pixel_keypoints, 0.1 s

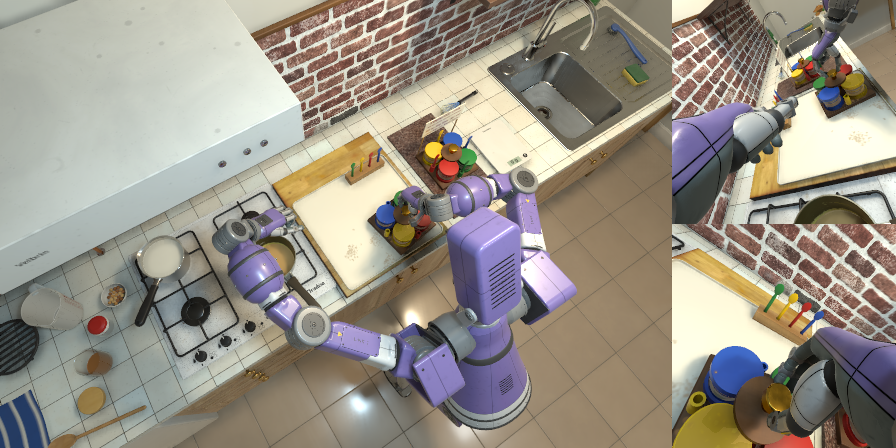R 243 -52 1402, 0 39 92, -43 -83 35, 29, tips 13 23 125, 24 68 126, 6 66 125, -10 43 56. L -165 30 1197, 7 35 94, -64 74 -22, 0, tips 65 -95 80, 23 -80 105, 5 -84 111, -13 -79 106. Base. Camera 1411, 1 -40 -92

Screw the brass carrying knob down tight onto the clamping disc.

R575452501574486500565465502t501500500i500504500m500503500r499500500 L434492500t500500500i500499500m500499500r500500500 B500500500
